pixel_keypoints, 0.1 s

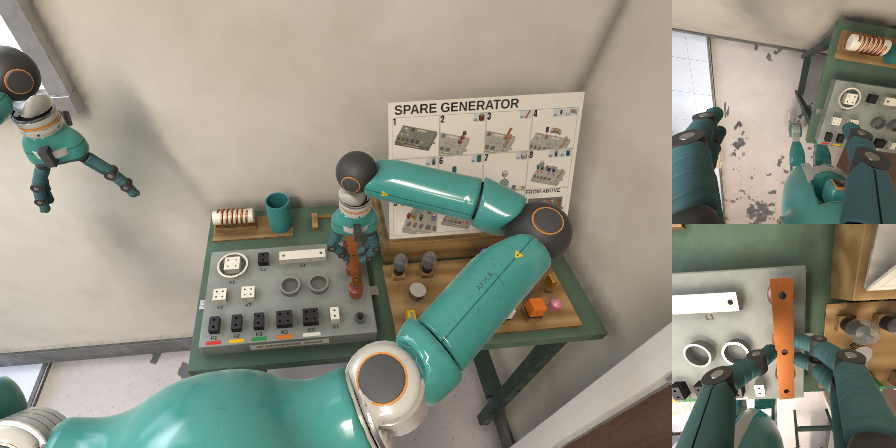R 37 67 866, 1 66 75, 100 -7 5, 14, tips 0 -15 144, 12 16 146, -12 16 146. L -447 -51 730, 1 66 75, 98 -14 11, 126, tips 0 75 145, 12 -74 147, -12 -74 147. Base. Camera 1621, -1 -66 -75

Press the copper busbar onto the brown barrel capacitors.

R515490502510547502520545501t500523488i500480491m500478490 L218376500
